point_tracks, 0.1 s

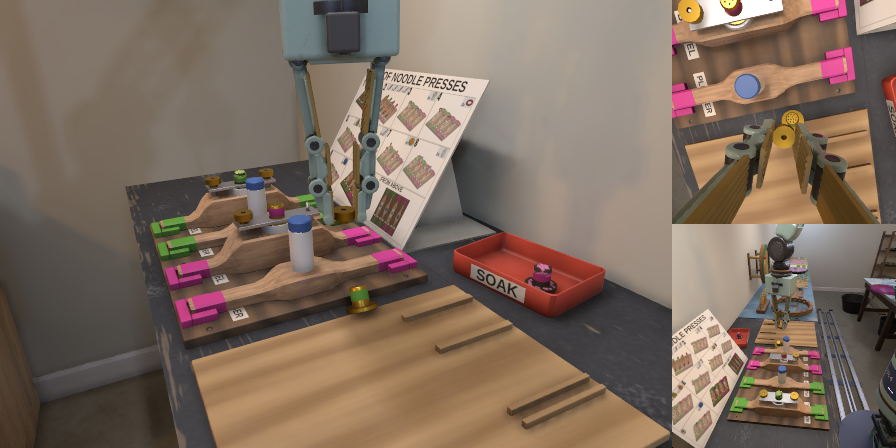R 9 -28 577, 4 93 36, 99 -7 7, 25. Camera 329, -3 -93 -37
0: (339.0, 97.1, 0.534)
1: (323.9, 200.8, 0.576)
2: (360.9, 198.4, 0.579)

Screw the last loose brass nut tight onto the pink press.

0: (330.9, 87.7, 0.557)
1: (321.2, 188.8, 0.596)
2: (347.3, 184.4, 0.609)
